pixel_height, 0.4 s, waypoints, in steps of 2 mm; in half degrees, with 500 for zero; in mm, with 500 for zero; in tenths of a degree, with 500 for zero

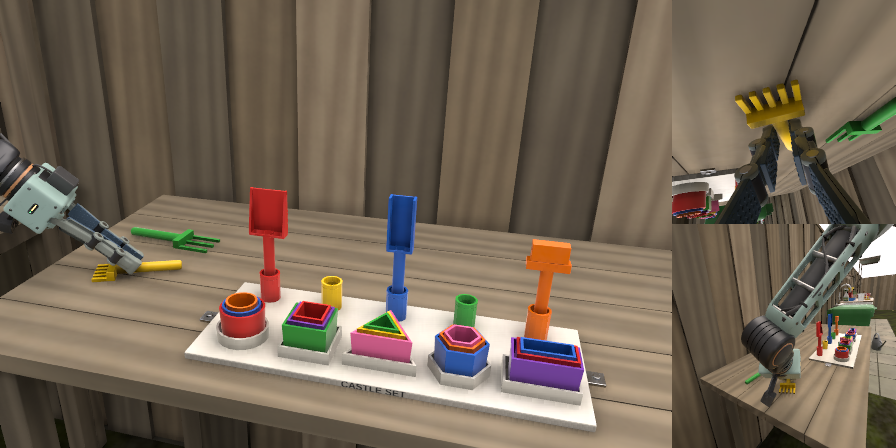R -326 414 838, 70 70 12, -18 0 98, 15. Base. Camera 1202, 0 39 92, 100 -1 0

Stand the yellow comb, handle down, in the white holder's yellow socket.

R123167469537524517485 B500500500
